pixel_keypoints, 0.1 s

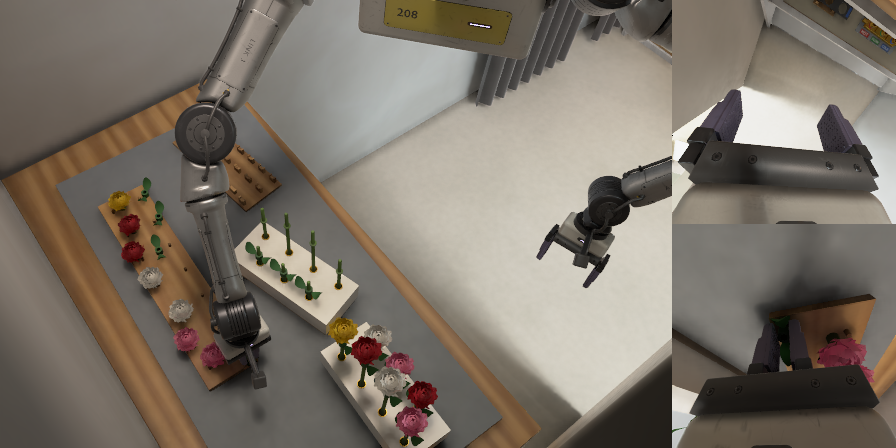R -180 256 1332, -2 54 84, -83 46 -31, 16. L 469 83 1351, -23 73 65, -79 -53 31, 94. Base. Camera 2131, 2 -54 -84

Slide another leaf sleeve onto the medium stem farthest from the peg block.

R405652501417683500404693502 L756495500 B500500500
